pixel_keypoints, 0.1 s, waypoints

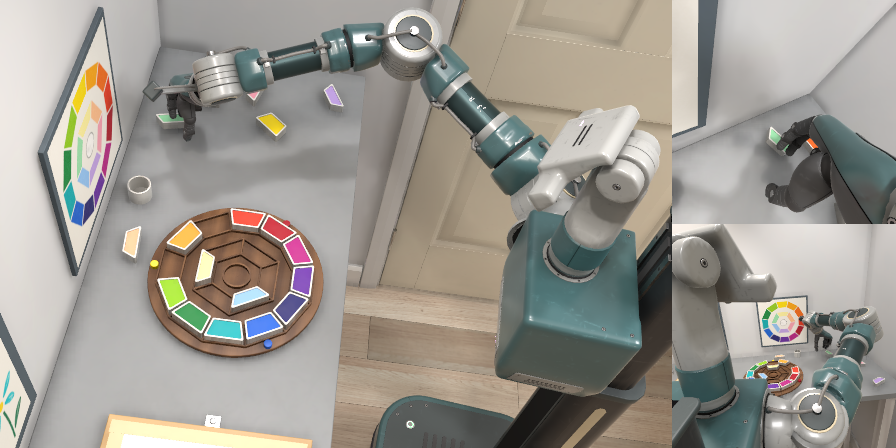R -286 -189 1487, -21 62 75, -39 -76 52, 45, tips 15 17 125, 24 77 126, 6 77 126, -10 40 66, -21 39 60. Base. Camera 1181, 11 -59 -80

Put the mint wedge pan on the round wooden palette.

R346252529344343527341304531t500499500m500500500r500500499l500500499 B501501500
